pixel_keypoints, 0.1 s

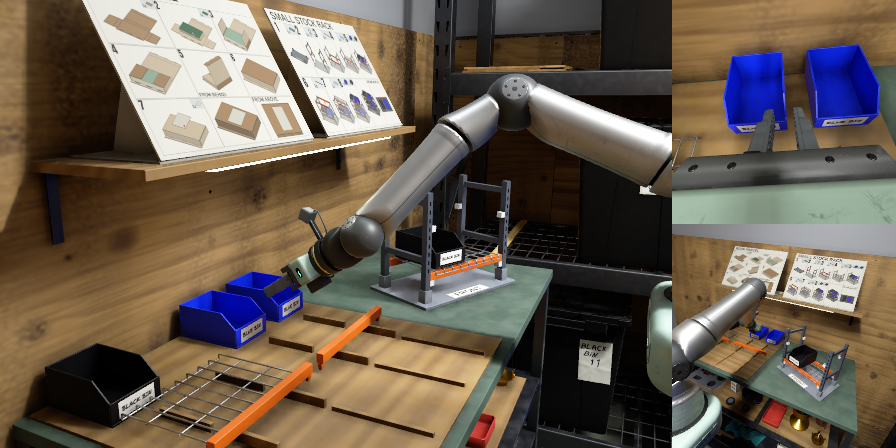R -118 125 1150, -73 46 50, 46 -20 87, 22. Base. Camera 1319, 0 -97 -22

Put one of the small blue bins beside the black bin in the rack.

R480561505
